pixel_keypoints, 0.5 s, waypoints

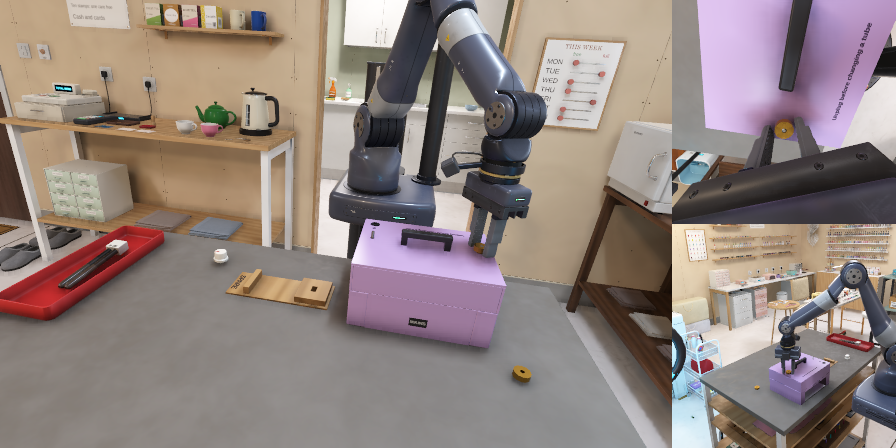R 260 37 671, -7 92 40, -28 -40 87, 32. Base. Camera 1290, 6 -92 -39

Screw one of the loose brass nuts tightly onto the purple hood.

R660433499658533531630528469
